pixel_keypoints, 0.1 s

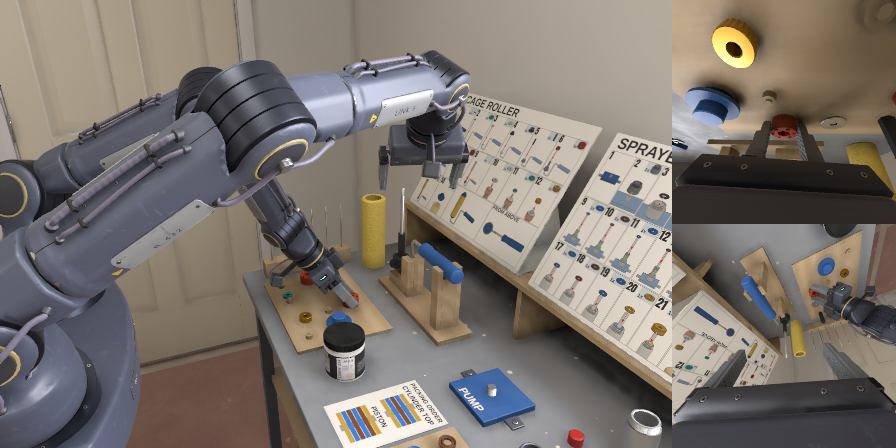R 142 -75 896, 2 52 85, -100 3 0, 110. L 29 157 1125, 60 68 42, -19 -39 90, 36. Base. Camera 1424, -3 -92 -40

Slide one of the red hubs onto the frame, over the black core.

R590365500 L478546498511592495515609500
